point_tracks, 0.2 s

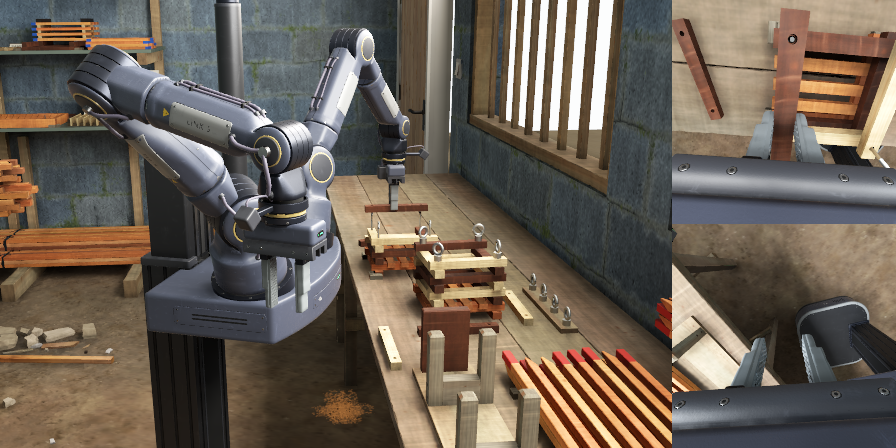R -71 110 1057, 1 96 27, -91 -10 40, 38. L 164 -56 2100, 1 96 27, 8 26 -96, 21. Base. Camera 670, -1 -96 -27
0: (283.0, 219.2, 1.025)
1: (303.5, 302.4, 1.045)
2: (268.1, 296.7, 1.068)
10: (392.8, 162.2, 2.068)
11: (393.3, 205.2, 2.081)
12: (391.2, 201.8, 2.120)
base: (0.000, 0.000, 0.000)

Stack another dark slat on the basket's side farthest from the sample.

0: (283.0, 219.3, 1.024)
1: (303.4, 302.5, 1.045)
2: (268.0, 296.8, 1.068)
10: (392.7, 171.0, 2.075)
11: (392.6, 212.9, 2.097)
12: (391.6, 211.1, 2.116)
